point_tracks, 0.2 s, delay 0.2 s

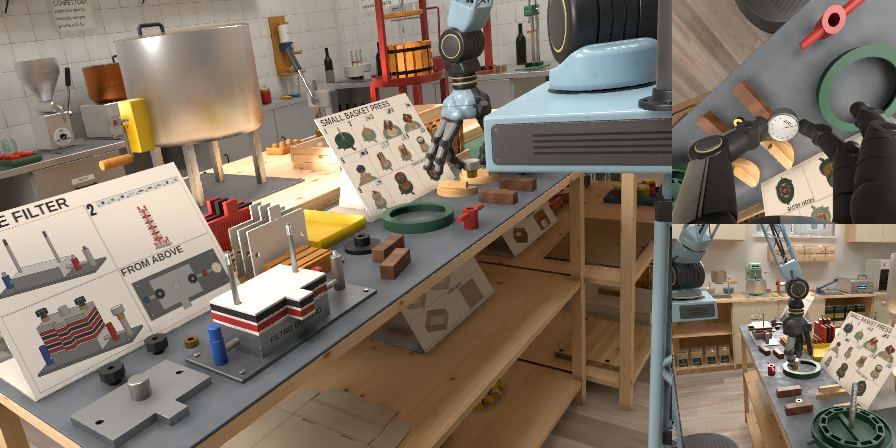R 335 -162 1501, 14 94 30, -97 19 -13, 37, tips 0 -32 175, 30 95 176, 0 28 178, -30 102 174. Base. Camera 472, -13 -94 -30
0: (465.8, 109.8, 1.464)
1: (480.3, 156.0, 1.504)
2: (458.7, 160.0, 1.497)
3: (0.000, -0.032, 0.175)
4: (0.030, 0.095, 0.176)
5: (0.000, 0.028, 0.178)
6: (-0.030, 0.102, 0.174)
base: (0.000, 0.000, 0.000)

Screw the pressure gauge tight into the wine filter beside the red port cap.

0: (432.2, 115.4, 1.384)
1: (445.4, 164.5, 1.424)
2: (428.8, 167.9, 1.417)
3: (0.000, -0.019, 0.171)
5: (0.000, 0.006, 0.171)
6: (-0.030, 0.101, 0.174)
